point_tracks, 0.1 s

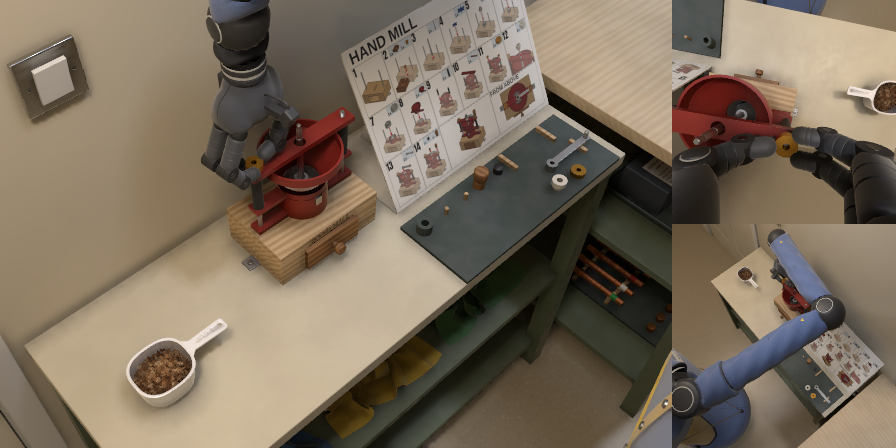R -119 -86 1201, 0 63 78, -66 59 -47, 16, tips 0 -20 158, 15 19 160, -15 18 160. Base. Camera 1095, 0 -63 -78
0: (247.5, 104.4, 1.108)
1: (262.9, 157.9, 1.210)
2: (245.8, 171.4, 1.193)
3: (0.000, -0.020, 0.158)
4: (0.015, 0.019, 0.160)
5: (-0.015, 0.018, 0.160)
base: (0.000, 0.000, 0.000)

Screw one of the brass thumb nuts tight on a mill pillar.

0: (248.0, 104.9, 1.108)
1: (259.8, 161.0, 1.206)
2: (249.9, 169.2, 1.196)
3: (0.000, -0.019, 0.158)
4: (0.015, 0.018, 0.160)
5: (-0.015, 0.017, 0.160)
